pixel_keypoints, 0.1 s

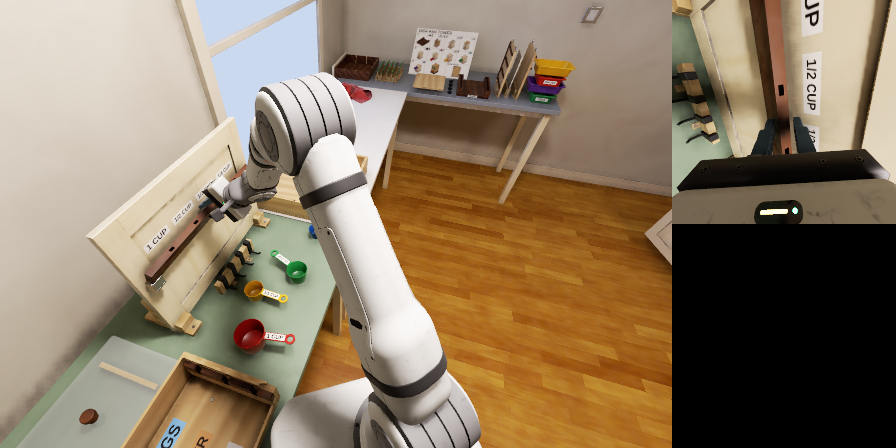R -350 -40 818, -77 23 59, -56 -69 -46, 26. Base. Camera 838, 0 -69 -72

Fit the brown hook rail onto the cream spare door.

R396459503377485502364467502 B500500500
